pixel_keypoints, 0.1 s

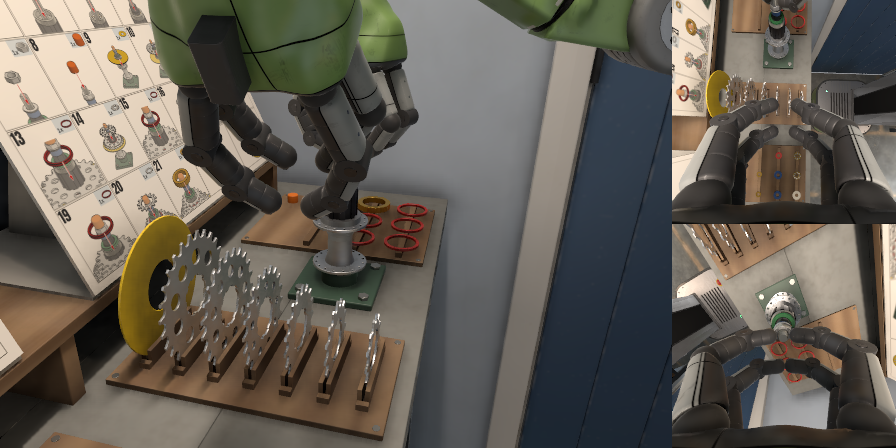R 16 -71 554, -2 91 41, -80 -26 54, 12, tips 18 -14 130, 18 14 131, -18 8 128, -18 -7 128. L -24 -31 337, 11 57 81, 97 11 -21, 12, tips 18 14 147, 18 -14 146, -18 -14 146, -18 14 146. Base. Camera 300, 2 -91 -41

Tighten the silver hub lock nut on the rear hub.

R519214500530403498501393503t500497500i500503500m500503500r500497500 L415165500t500500500i500500500m500500500r500500500 B500500500
